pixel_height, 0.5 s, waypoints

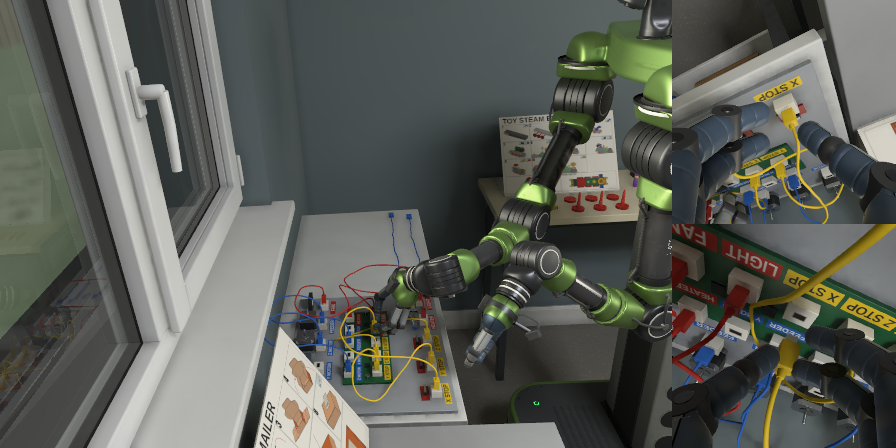R 41 797 1097, -52 85 9, 34 31 -89, 11, tips 0 -12 146, 12 22 147, -12 11 144. L 222 764 910, -43 90 1, -48 -23 -84, 18, tips 0 18 146, 12 -18 147, -12 -17 146. Base. Camera 877, -3 44 90, 100 8 0

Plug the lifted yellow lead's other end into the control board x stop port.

R379326064499500500489t500518492i500500500m500477488 L479359105500502493499t500500500i500500500m500500500 B500500500
